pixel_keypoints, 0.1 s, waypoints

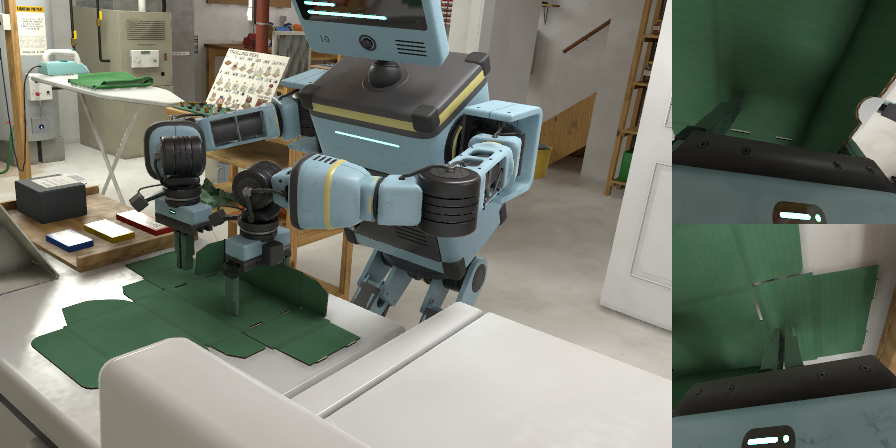R -288 73 1219, -4 95 32, -78 -23 59, 5. L -138 129 1132, -5 93 36, 63 -24 73, 107. Base. Camera 517, 7 -94 -33

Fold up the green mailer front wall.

R310479455331580440300565469 L419527499447597503394639502 B500500500
